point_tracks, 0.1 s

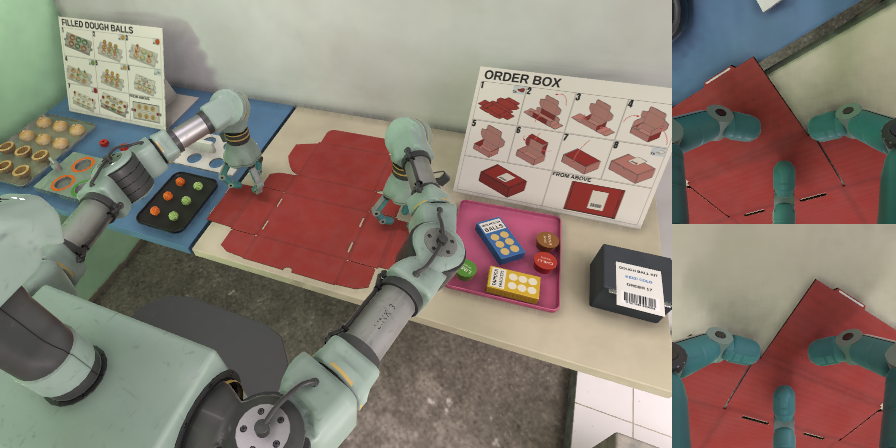R 158 -6 1015, 5 70 71, -37 68 -64, 40, tips 0 -28 133, 24 14 132, -24 14 132. L -231 -102 1140, 5 70 71, 37 -67 64, 40, tips 0 28 132, 24 -14 132, -24 -14 132. Base. Camera 1593, -8 -65 -76
0: (403.9, 182.0, 0.929)
1: (404.0, 212.2, 1.034)
2: (397.3, 229.0, 0.995)
3: (0.000, -0.028, 0.133)
4: (0.024, 0.014, 0.132)
5: (-0.024, 0.014, 0.132)
10: (239.8, 148.3, 1.055)
11: (254.8, 178.5, 1.159)
12: (243.6, 192.1, 1.121)
13: (0.000, 0.028, 0.132)
14: (0.024, -0.014, 0.132)
15: (-0.024, -0.014, 0.132)
base: (0.000, 0.000, 0.000)

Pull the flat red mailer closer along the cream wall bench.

0: (402.4, 186.6, 0.940)
1: (402.7, 216.0, 1.044)
2: (396.0, 232.9, 1.006)
4: (0.024, 0.015, 0.132)
5: (-0.024, 0.015, 0.132)
10: (240.8, 153.2, 1.064)
11: (255.5, 182.8, 1.168)
12: (244.6, 196.4, 1.130)
15: (-0.024, -0.014, 0.133)
